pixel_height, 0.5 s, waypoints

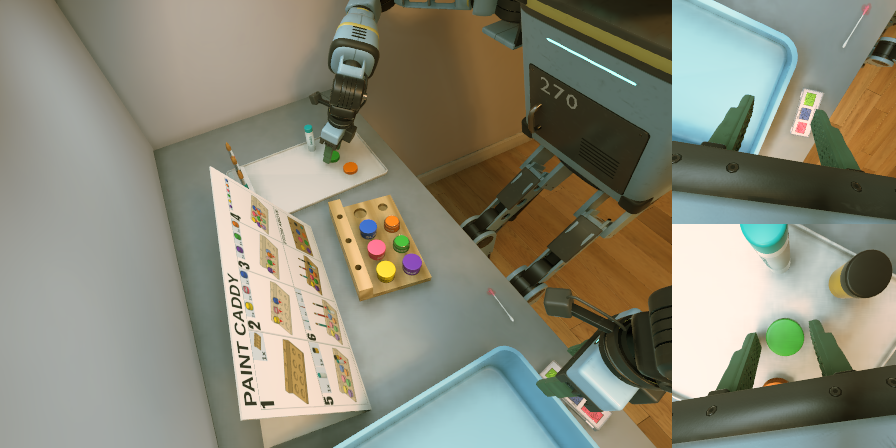R -65 656 736, -25 96 13, 44 0 90, 51. L 266 514 117, -8 99 11, 80 -1 60, 60. Base. Camera 683, -7 80 59, 100 8 0

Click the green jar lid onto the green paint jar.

R331153019500500500480 L563369170500500500500 B500500500
